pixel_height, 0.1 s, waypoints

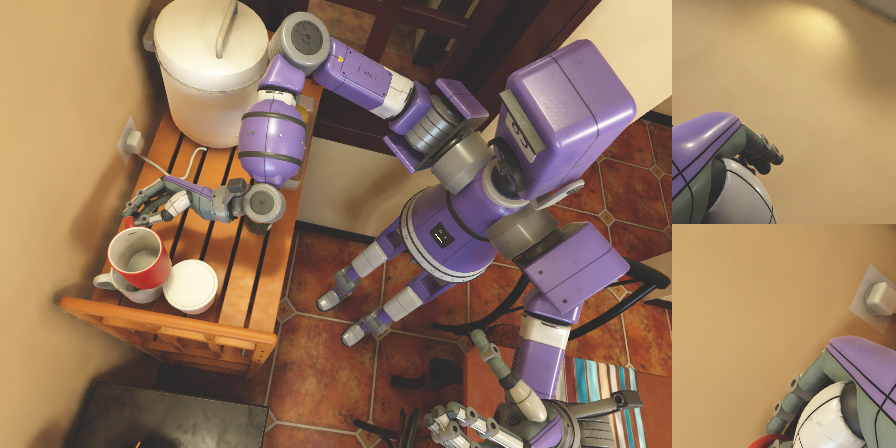R -199 692 285, -79 8 -60, -57 25 78, 5, tips 15 34 124, 22 52 124, 4 57 124, -12 52 121. L 238 428 27, -71 -11 70, 60 43 68, 96, tips 15 12 123, 21 -106 124, 4 -106 125, -13 -107 122. Camera 870, 20 90 39, 98 -21 0

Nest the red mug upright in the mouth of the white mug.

R117217173499499500495t507521492i499491496m500493497r500496499 L467373442500500500500
